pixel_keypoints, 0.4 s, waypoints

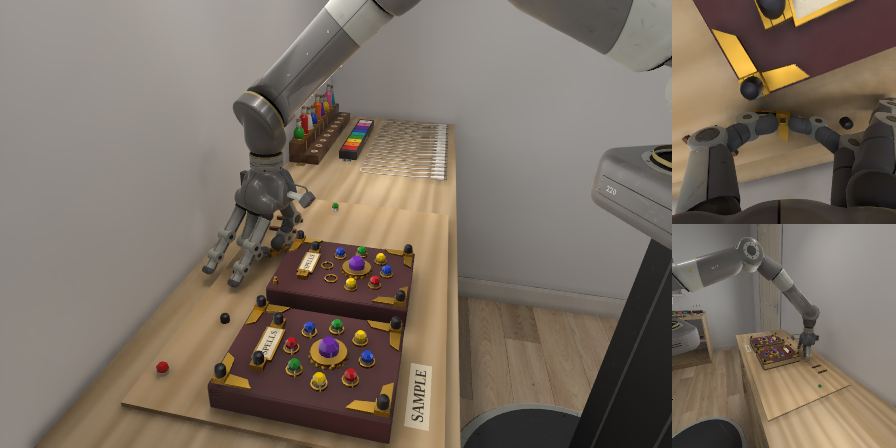R -129 53 919, -3 88 47, -60 36 -72, 11, tips 0 -19 159, 30 121 160, 0 15 161, -30 125 157. Base. Camera 502, 3 -88 -47

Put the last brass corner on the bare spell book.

R431450495437530492430536500t500503497i500498501m500495497r500494505 B500500500
